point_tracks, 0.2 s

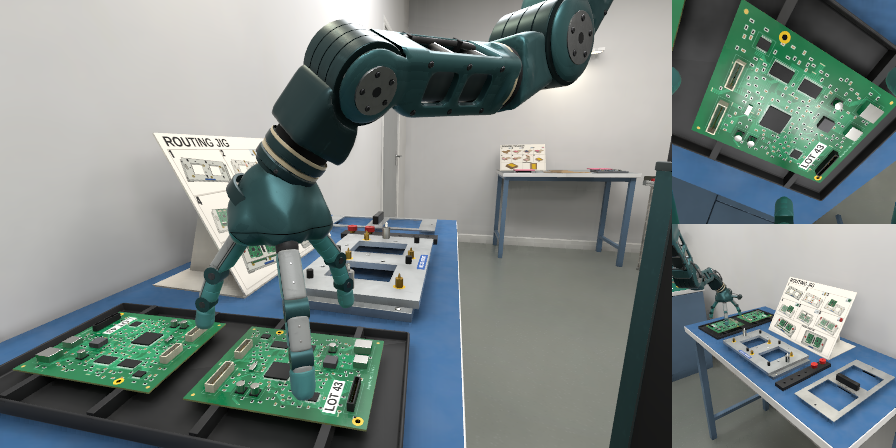R -50 102 346, 2 98 21, 97 3 -23, 148, tips 0 -90 150, 77 44 150, -77 44 150. Base. Camera 232, -2 -98 -21
0: (278.1, 206.7, 0.322)
1: (209.8, 318.0, 0.366)
2: (368.5, 334.6, 0.327)
3: (0.000, -0.090, 0.150)
4: (0.077, 0.044, 0.150)
5: (-0.077, 0.044, 0.150)
base: (0.000, 0.000, 0.000)

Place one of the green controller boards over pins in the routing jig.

0: (277.7, 220.2, 0.325)
1: (209.3, 329.0, 0.369)
2: (366.7, 347.6, 0.329)
4: (0.077, 0.044, 0.149)
5: (-0.077, 0.045, 0.150)
